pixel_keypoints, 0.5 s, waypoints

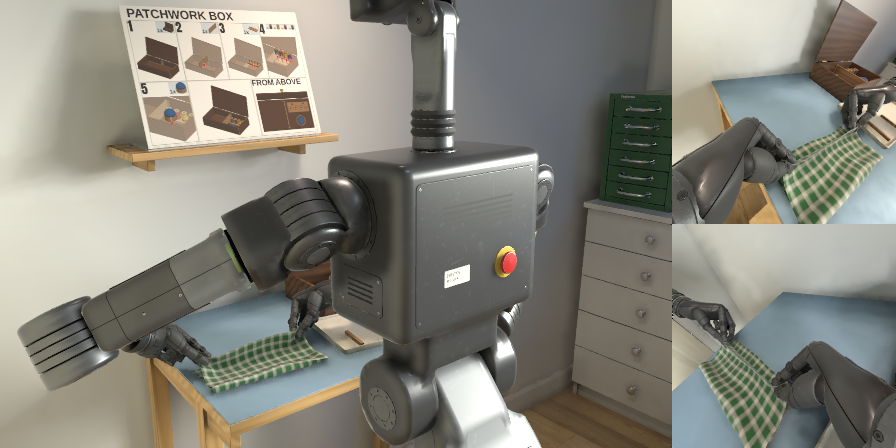R -88 239 1312, -32 82 -49, -82 3 58, 0, tips 14 40 125, 25 48 125, 5 48 126, -10 43 56, -22 42 51. L -269 270 1209, 76 58 28, 25 13 -96, 0, tips 12 -40 125, 23 -46 124, 2 -48 126, -10 -43 56, -22 -42 51. Base. Camera 604, -2 -97 -26

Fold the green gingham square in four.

R483575478466649486459646485t502520493i497492497m500490495r500500500l500500500 L320635477369687485369681485t504479492i497507497m503509495r499500501l500500500 B500500500
